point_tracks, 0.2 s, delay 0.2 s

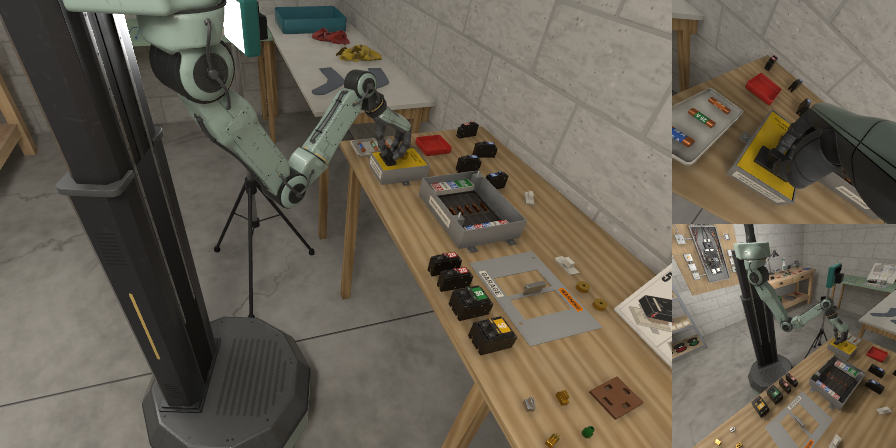R 168 -232 1290, -4 77 64, 96 -15 24, 8, tips 20 43 148, 28 69 150, 6 70 150, -16 64 146. Base. Camera 735, 4 -76 -65
0: (393.2, 114.4, 1.213)
1: (384.0, 150.2, 1.287)
2: (392.0, 149.4, 1.293)
3: (0.020, 0.043, 0.148)
4: (0.028, 0.069, 0.150)
5: (0.006, 0.070, 0.150)
6: (-0.016, 0.064, 0.146)
base: (0.000, 0.000, 0.000)

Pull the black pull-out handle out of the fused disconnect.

0: (390.6, 106.3, 1.173)
1: (387.2, 143.5, 1.250)
2: (393.4, 142.3, 1.253)
3: (0.024, 0.082, 0.129)
4: (0.026, 0.042, 0.137)
5: (0.006, 0.057, 0.143)
